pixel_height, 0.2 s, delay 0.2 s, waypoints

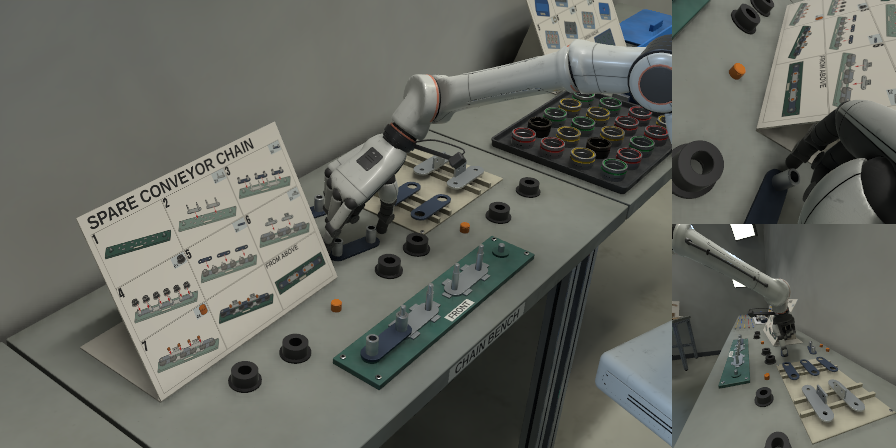R 64 937 1425, -11 98 14, -80 0 -60, 76, tips 21 0 177, 21 133 178, 9 62 105, -14 57 94, -30 55 85. Base. Camera 968, 2 54 84, 100 -3 0

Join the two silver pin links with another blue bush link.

R354235031500499500473t500511500i500488500m500500500r500500500l500500500 B500499500
